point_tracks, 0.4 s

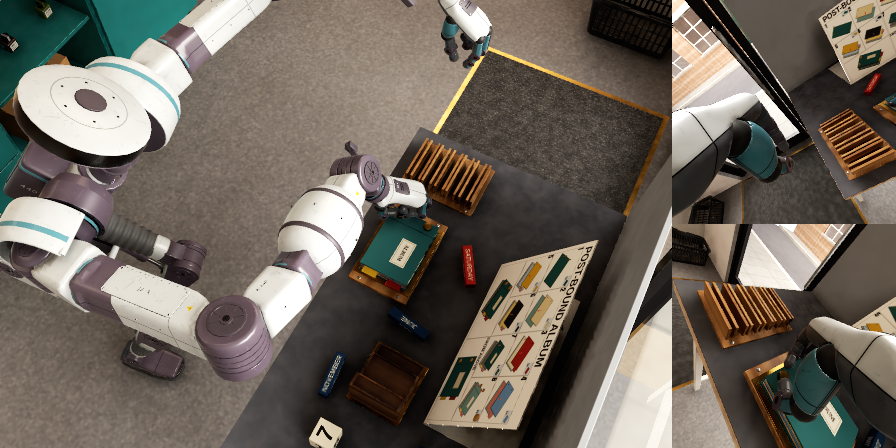R 156 -20 1684, 1 50 87, 100 -9 4, 9, tips 24 37 133, 26 79 135, 9 54 93. L 288 -381 1637, 1 49 87, -87 -43 25, 2, tips 21 -41 153, 24 -74 155, 9 -54 92. Base. Camera 2372, -1 -49 -87
0: (404.8, 187.1, 1.580)
1: (395.0, 215.2, 1.684)
2: (407.1, 214.2, 1.685)
3: (0.024, 0.037, 0.133)
4: (0.026, 0.079, 0.135)
5: (0.009, 0.054, 0.093)
10: (468.6, 18.1, 1.532)
11: (456.0, 55.1, 1.639)
12: (464.9, 58.7, 1.634)
13: (0.021, -0.041, 0.153)
14: (0.024, -0.074, 0.155)
15: (0.009, -0.054, 0.092)
base: (0.000, 0.000, 0.000)

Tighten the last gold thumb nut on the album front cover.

0: (406.1, 187.4, 1.579)
1: (397.6, 217.6, 1.680)
2: (406.6, 210.7, 1.688)
5: (0.009, 0.055, 0.093)
10: (468.7, 18.1, 1.532)
11: (456.1, 55.1, 1.639)
12: (465.0, 58.7, 1.633)
13: (0.022, -0.041, 0.153)
15: (0.009, -0.054, 0.093)
